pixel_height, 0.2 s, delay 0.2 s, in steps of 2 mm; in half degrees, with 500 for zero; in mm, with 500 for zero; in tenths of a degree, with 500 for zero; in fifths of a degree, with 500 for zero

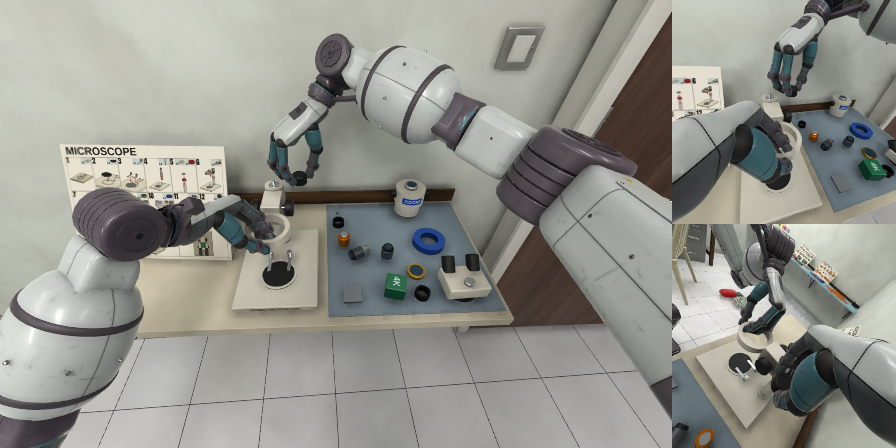R -88 378 584, -1 100 -1, -91 -2 -42, 27, tips 21 33 153, 34 79 155, 9 80 154. L -149 431 406, 57 82 3, 5 0 -100, 5, tips 21 -47 153, 33 -73 154, 9 -73 154. Base. Head -3 43. Camera 1352, 0 68 73, 100 0 0

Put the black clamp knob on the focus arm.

R270166497500506501485t503517496i498491497m500493498 L262242460500500500495t501485495i500507497m499508497 B500500500
